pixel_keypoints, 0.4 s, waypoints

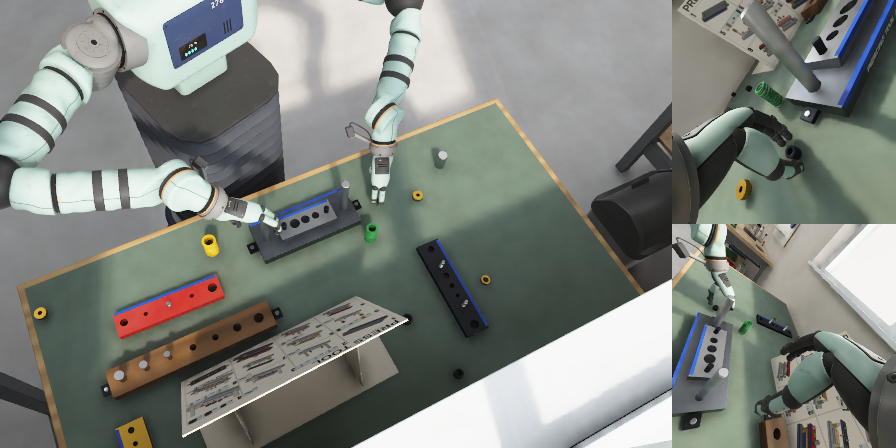R -159 4 1142, 13 41 90, 98 11 -18, 69, tips 12 -2 104, 20 80 106, 6 81 105. L 97 -79 1400, -4 45 89, -7 -89 44, 31, tips 12 -18 105, 20 -61 105, 5 -61 105. Base. Camera 1229, 4 -45 -89

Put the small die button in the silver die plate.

R404461500399498501443505500i500500500m500501500 L543412500537441498539462502t500494500i500506500m500506500
